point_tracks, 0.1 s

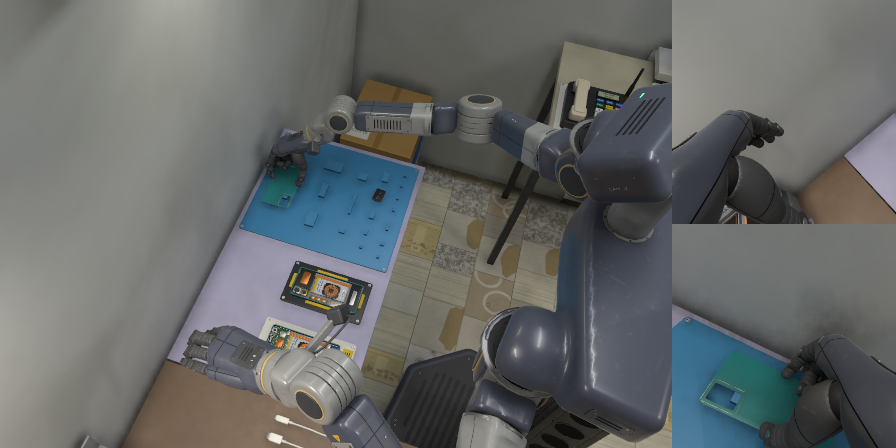R -126 -115 1484, -13 74 66, -95 -28 14, 36, tips 15 11 124, 15 80 126, 7 44 74, -10 40 66, -21 39 60. L -153 206 900, -26 42 87, 84 55 -1, 96, tips 15 12 123, 21 -106 124, 4 -106 125, -12 -107 122, -28 -104 102. Base. Camera 2029, 4 -55 -84
0: (287.6, 136.0, 1.405)
1: (294.6, 179.8, 1.480)
2: (273.5, 173.6, 1.488)
3: (0.015, 0.011, 0.124)
4: (0.015, 0.080, 0.126)
5: (0.007, 0.044, 0.074)
6: (-0.010, 0.040, 0.066)
7: (-0.021, 0.039, 0.060)
10: (243.6, 340.3, 0.796)
11: (265.5, 381.5, 0.900)
12: (200.8, 339.0, 0.901)
13: (0.015, 0.012, 0.123)
14: (0.021, -0.106, 0.124)
15: (0.004, -0.106, 0.125)
16: (-0.012, -0.107, 0.122)
17: (-0.028, -0.104, 0.102)
base: (0.000, 0.000, 0.000)

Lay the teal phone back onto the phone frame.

0: (287.8, 136.4, 1.406)
1: (291.8, 179.1, 1.483)
2: (277.0, 174.9, 1.488)
3: (0.015, 0.019, 0.123)
4: (0.016, 0.073, 0.125)
5: (0.007, 0.044, 0.071)
6: (-0.010, 0.040, 0.063)
7: (-0.020, 0.039, 0.057)
10: (243.7, 340.0, 0.796)
11: (265.6, 381.3, 0.899)
12: (200.9, 338.9, 0.901)
